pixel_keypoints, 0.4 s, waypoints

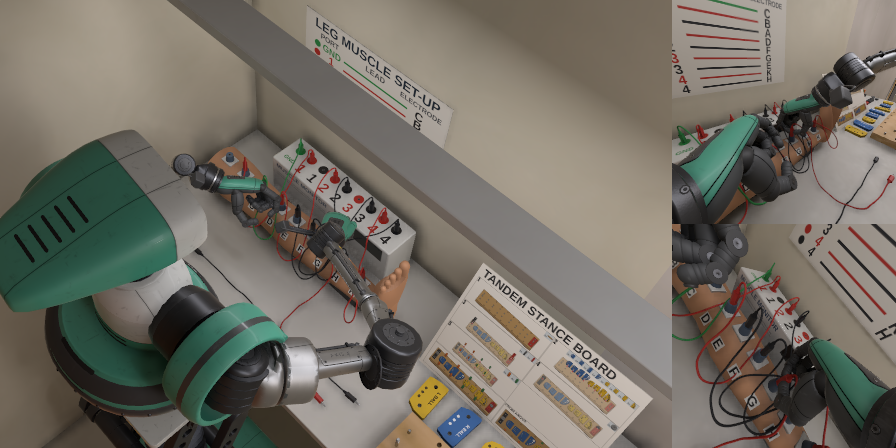R -15 46 1771, -4 52 85, 27 -82 51, 1, tips 17 34 106, 19 56 109, 7 44 66, -10 42 59, -22 41 52. L -161 -5 1708, 40 86 30, -89 44 -8, 12, tips 17 -28 107, 17 -66 107, 7 -44 74, -10 -40 66, -22 -39 59. Base. Camera 2420, 6 -58 -81

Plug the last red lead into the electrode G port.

R495480489490530488495512492t501493500i498511499m499499508r500498507l501498507 L405426500421501500437490501t500500500i499499500m500500500r500500500l500500499 B500500500
